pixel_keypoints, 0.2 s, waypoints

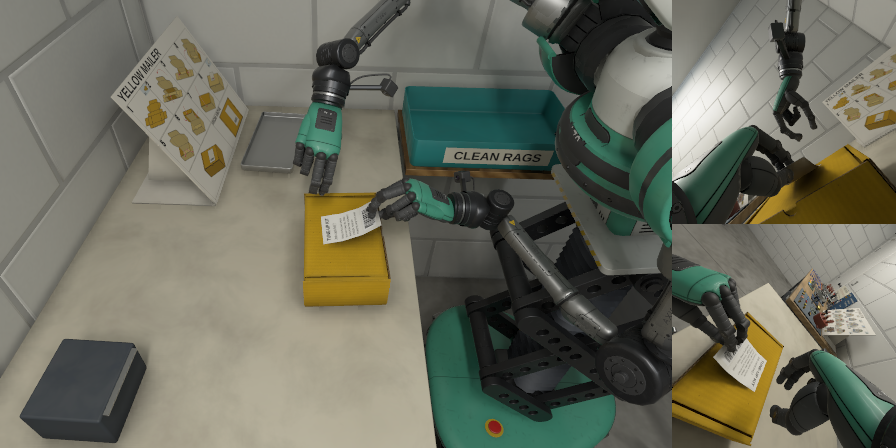R -32 -81 828, -23 71 67, -4 68 -73, 30, tips 15 25 124, 24 69 126, 6 69 126, -10 40 66, -21 39 60. L 74 -20 831, -87 40 29, 49 60 63, 0, tips 15 -42 124, 23 -53 125, 6 -54 124, -10 -43 56, -22 -42 51. Base. Camera 670, 2 -72 -69

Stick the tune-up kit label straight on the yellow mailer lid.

R497365496483435494481457498t500500500i500500500m500500500r500500499l500500500 L591429492534476493529466493t501491497i499505498m499504498r500501500l501501500 B500501500
